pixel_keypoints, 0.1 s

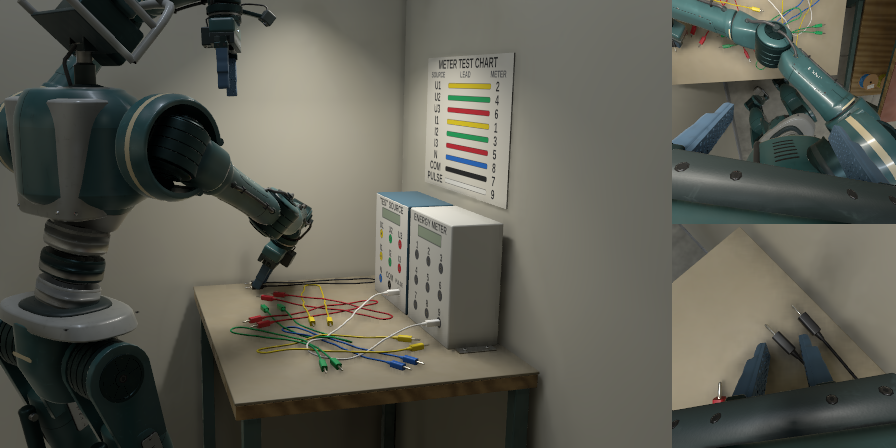R -189 142 1913, -46 80 39, 28 -29 92, 35. L -210 -267 1475, 4 100 5, 1 5 -100, 110. Base. Camera 520, 1 -98 -19

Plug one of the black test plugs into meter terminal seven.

R444532501419594501427582501 L389201500 B500500500
